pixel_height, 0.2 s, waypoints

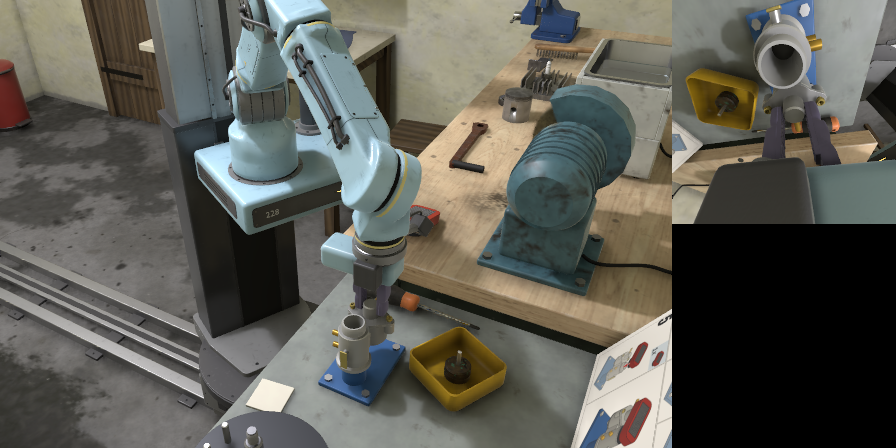R 46 547 618, 1 100 -1, -87 1 50, 21. Base. Camera 652, -1 56 83, 100 2 0

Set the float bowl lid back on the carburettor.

R377305103500500500513
